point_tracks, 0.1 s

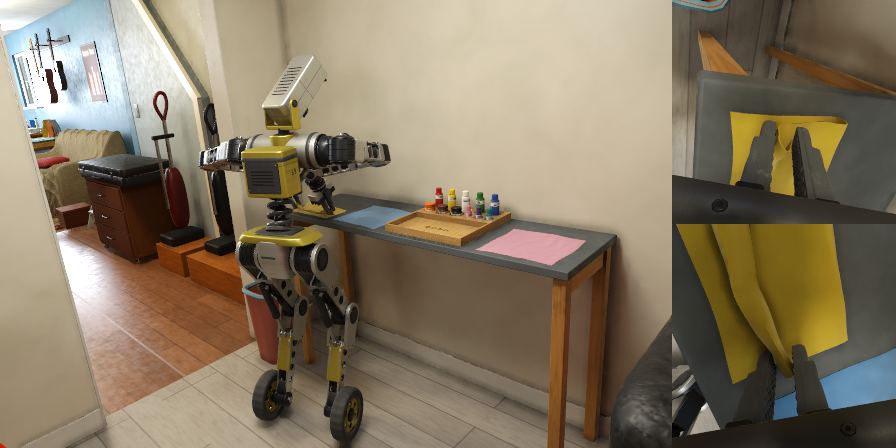R -24 -60 2178, 39 75 53, 61 -64 47, 16. L -183 -92 2334, 39 75 53, 61 -64 47, 16. Base. Camera 598, -9 -95 -29
0: (318.2, 187.3, 2.114)
1: (327.0, 211.9, 2.169)
2: (332.1, 206.6, 2.186)
10: (284.1, 182.6, 2.270)
11: (298.0, 200.8, 2.342)
12: (292.9, 205.6, 2.326)
base: (0.000, 0.000, 0.000)

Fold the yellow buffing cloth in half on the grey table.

0: (318.3, 186.6, 2.112)
1: (325.9, 212.2, 2.165)
2: (333.1, 204.9, 2.188)
10: (284.0, 181.9, 2.269)
11: (298.9, 199.2, 2.345)
12: (291.9, 206.0, 2.321)
